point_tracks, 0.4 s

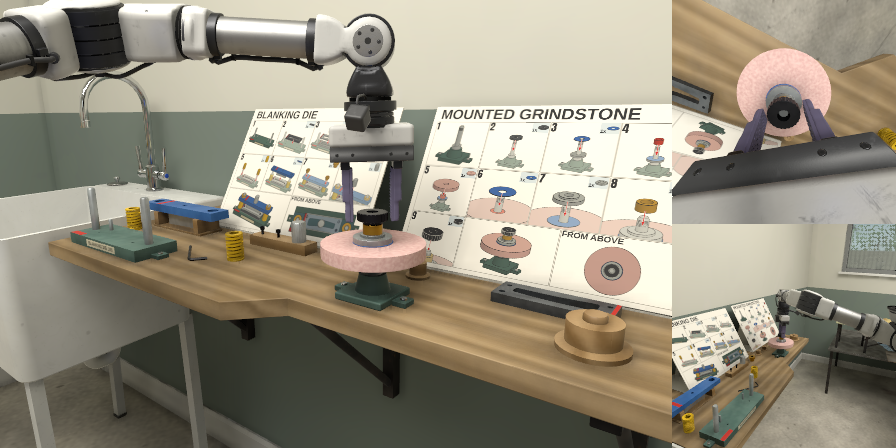R 50 -17 703, 3 97 24, -100 3 3, 51. Base. Camera 277, -2 -97 -23
0: (369.5, 123.9, 0.674)
1: (396.5, 210.4, 0.702)
2: (345.5, 211.8, 0.704)
base: (0.000, 0.000, 0.000)

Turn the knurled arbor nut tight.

0: (370.1, 124.1, 0.674)
1: (385.0, 206.8, 0.730)
2: (356.2, 216.3, 0.676)
